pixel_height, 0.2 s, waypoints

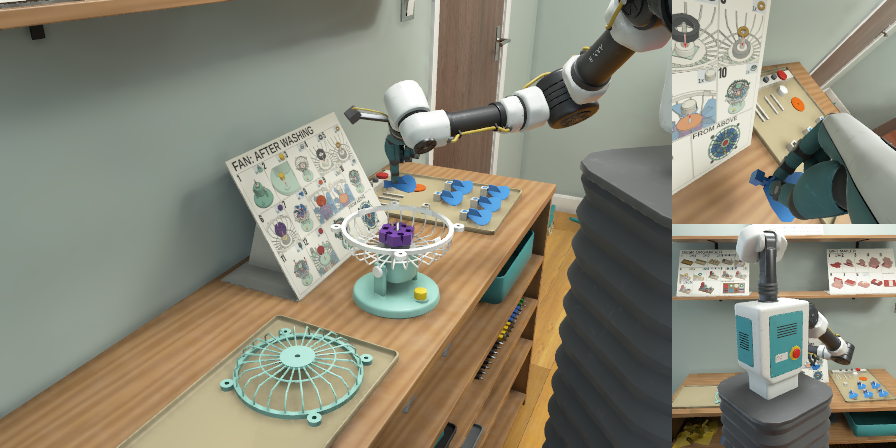R 117 454 1260, 0 100 9, 7 -9 99, 0, tips 15 41 124, 16 54 125, 6 45 62, -10 43 56, -22 42 51. Base. Camera 627, -1 41 91, 100 2 0

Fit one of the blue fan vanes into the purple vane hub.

R390173194500482500500t501511496i502489496m500500500r500500500l501499501 B500500500
